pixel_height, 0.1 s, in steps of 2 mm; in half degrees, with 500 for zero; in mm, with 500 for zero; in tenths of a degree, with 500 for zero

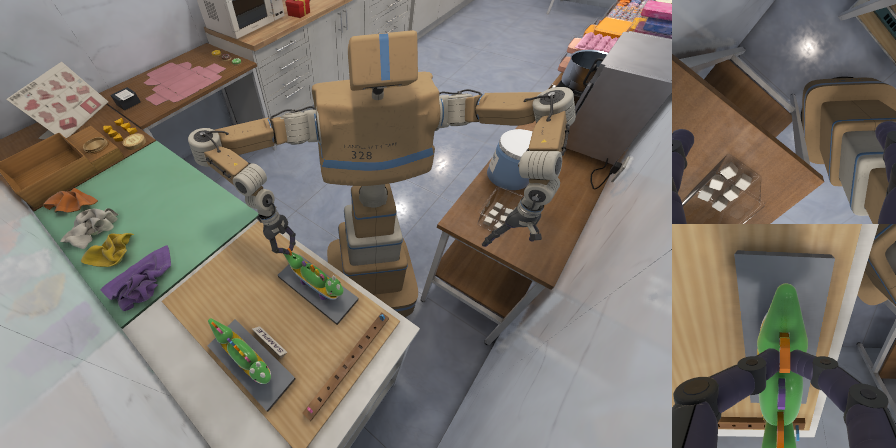R -229 941 629, 21 97 -15, 64 -2 76, 1, tips 0 -9 145, 0 9 146. L 491 873 587, 0 100 0, -100 0 -9, 126, tips 0 75 146, 0 -74 147. Base. Camera 1915, -5 79 61, 100 7 0

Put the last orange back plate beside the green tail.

R287248487500500500499t500499500i500501500 L508240521 B500500500
